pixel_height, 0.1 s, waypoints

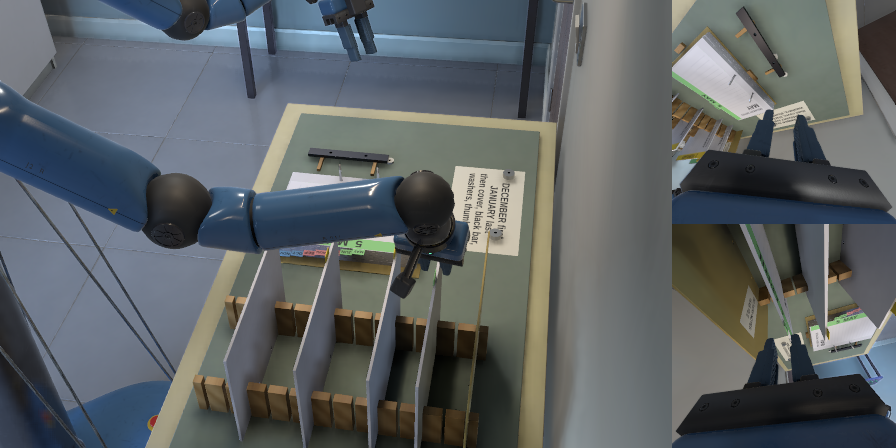R 95 944 930, 12 90 42, -95 -2 32, 22. L -3 970 1556, 29 88 -37, 78 0 62, 30. Base. Camera 1214, -4 68 73, 100 6 0

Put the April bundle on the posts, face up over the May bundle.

R433278258498487498500 L361050245500499500500 B501499500
